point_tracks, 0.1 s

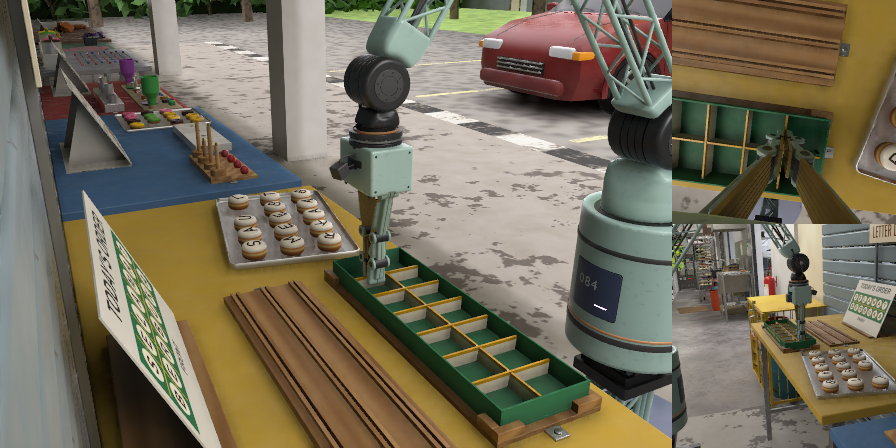R 69 85 1152, 1 93 36, -42 -32 85, 2. Camera 532, -1 -93 -36
0: (373.8, 207.7, 1.108)
1: (375.8, 272.1, 1.142)
2: (370.2, 267.5, 1.161)

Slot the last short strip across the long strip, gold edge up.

0: (373.9, 209.0, 1.110)
1: (375.5, 273.2, 1.144)
2: (370.3, 268.9, 1.161)
